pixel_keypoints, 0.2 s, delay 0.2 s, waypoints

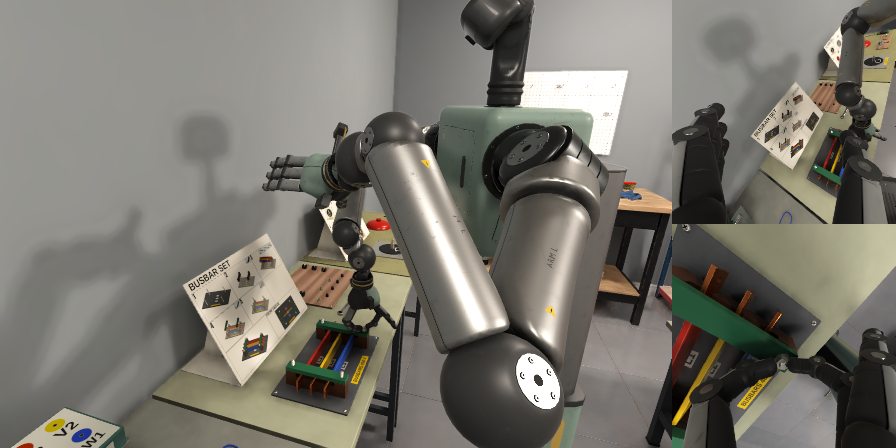R 84 311 1144, 6 94 33, 93 -17 33, 10, tips 0 -16 129, 23 90 139, 0 11 130, -23 89 140. L -55 -67 750, -39 9 91, 88 34 34, 126, tips 0 76 145, 23 -74 147, 0 -74 147, -23 -74 147. Base. Camera 1548, 1 -95 -31

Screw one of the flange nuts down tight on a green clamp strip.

R526601503525656505531656495t500507496i500498501m500490495r500499501 L495428499504467499436426499 B500500500
